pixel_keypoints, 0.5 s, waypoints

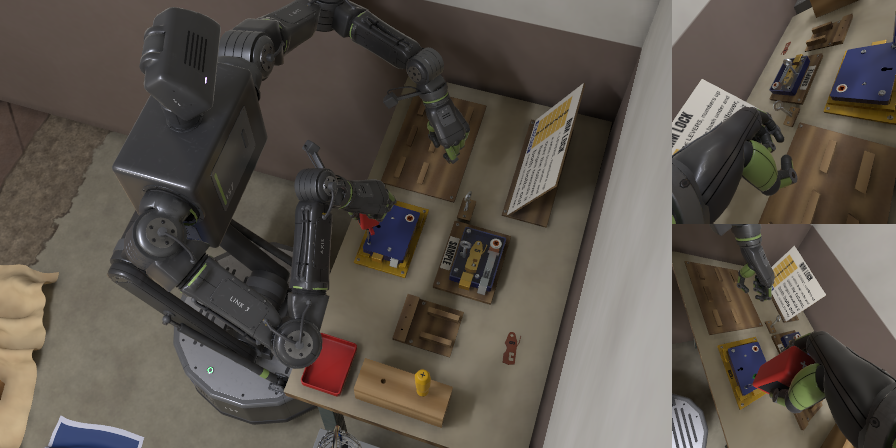R 68 -28 1774, 6 45 89, 95 -30 9, 36, tips 14 21 124, 23 71 125, 6 72 125, -10 43 56, -22 42 51. L 247 -167 1957, 7 46 88, -50 -75 43, 11, tips 18 -29 106, 18 -66 108, 6 -43 74, -10 -40 66, -21 -39 60. Base. Camera 1755, -7 -47 -88

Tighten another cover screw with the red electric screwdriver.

R530439502522485502541477502t504536488i498482494m499483493r500499500l500500500 L607348500600383501609401499t500501501i500499500m500500500r500500500l499500500 B500500500
